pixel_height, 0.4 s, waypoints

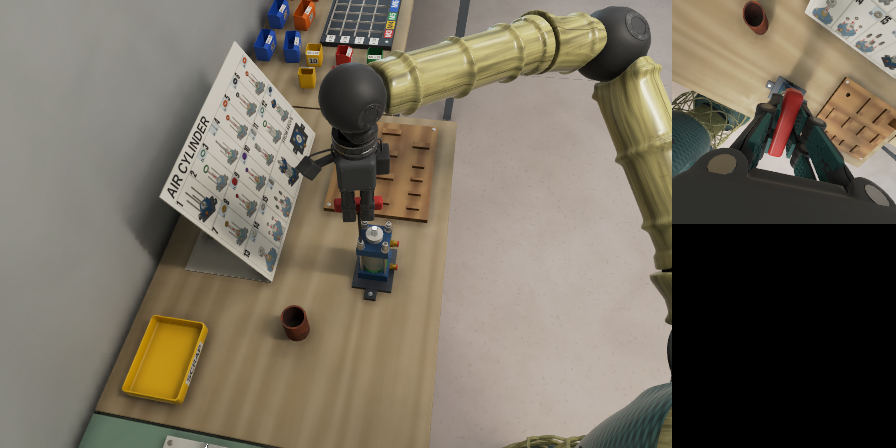R -8 674 493, 0 100 0, -2 0 100, 16. Base. Camera 921, -5 83 56, 100 7 0

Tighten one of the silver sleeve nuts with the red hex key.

R358205247500591499485 B501500501
